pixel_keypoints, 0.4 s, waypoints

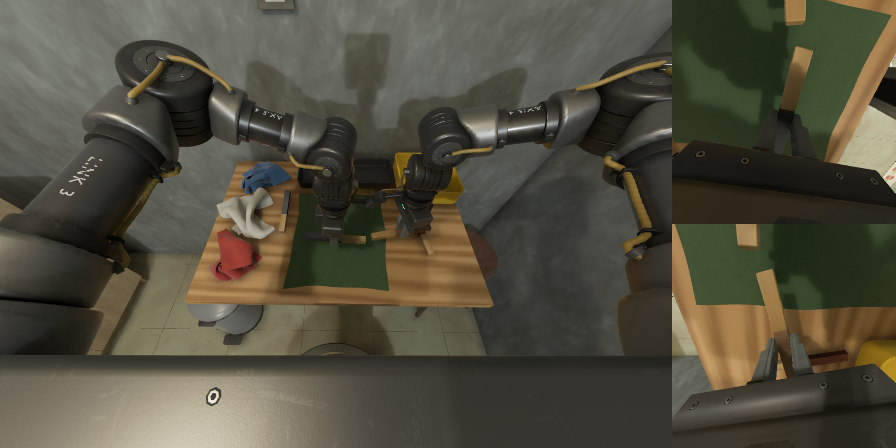R 183 15 632, -1 57 82, -20 -81 56, 19. L -3 35 622, 0 58 82, -8 81 -57, 19. Base. Head 0 55. Camera 601, 0 -57 -82

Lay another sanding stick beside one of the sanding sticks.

R578465495566511503565502488 L501493575501535573500525555 B500500500
